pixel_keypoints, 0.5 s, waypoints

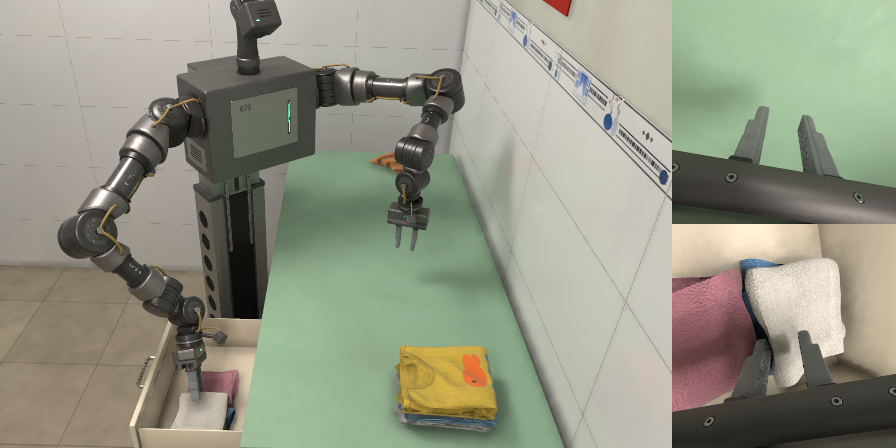R -348 426 1465, 15 99 -3, 1 -3 -100, 30. L 200 59 1677, -3 85 53, -95 -19 24, 32. Base. Camera 1838, 3 -85 -53

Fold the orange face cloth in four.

R356669502365733509360743504 L572476500 B500500499
